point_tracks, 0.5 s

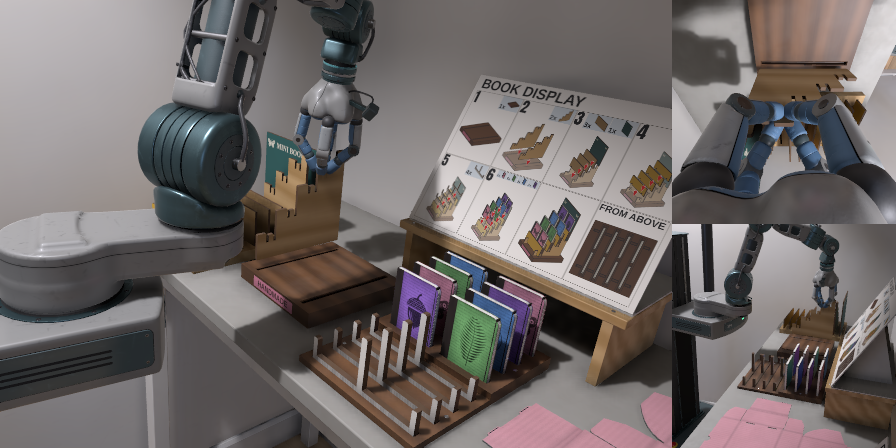R -24 -111 1064, -17 87 46, -98 -20 2, 7, tips 0 -12 156, 12 0 156, 0 13 156, -13 0 156. Base. Camera 492, 8 -93 -36
0: (332.8, 100.6, 1.009)
1: (329.1, 164.8, 1.063)
2: (314.9, 162.0, 1.064)
3: (0.000, -0.012, 0.156)
4: (0.012, 0.000, 0.156)
5: (0.000, 0.013, 0.156)
6: (-0.013, 0.000, 0.156)
base: (0.000, 0.000, 0.000)

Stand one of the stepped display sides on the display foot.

0: (334.8, 105.9, 1.005)
1: (329.2, 169.7, 1.060)
2: (318.6, 167.6, 1.060)
3: (0.000, 0.007, 0.144)
4: (-0.020, 0.001, 0.132)
5: (-0.001, -0.019, 0.131)
6: (0.021, 0.001, 0.131)
